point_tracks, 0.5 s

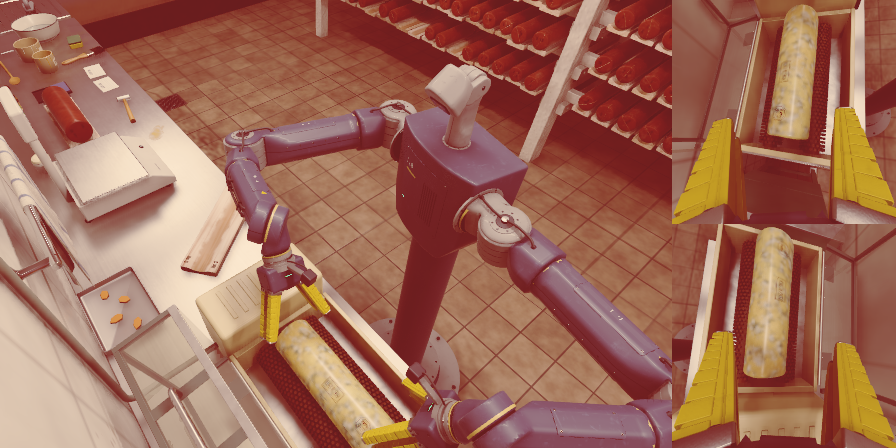R -85 223 958, 22 94 27, -78 34 -53, 110. L 101 365 840, -57 27 78, 62 -48 62, 110. Camera 1102, 0 -67 -74
0: (282.2, 275.5, 0.926)
1: (319.9, 311.9, 0.993)
2: (270.7, 339.4, 0.923)
10: (434.6, 418.4, 0.747)
11: (405.4, 389.0, 0.881)
12: (368.5, 440.2, 0.800)

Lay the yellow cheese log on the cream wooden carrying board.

0: (285.6, 301.0, 0.993)
1: (325.7, 329.4, 1.057)
2: (280.5, 360.2, 0.998)
10: (399.8, 428.8, 0.809)
11: (389.7, 400.5, 0.946)
12: (343.6, 439.0, 0.881)
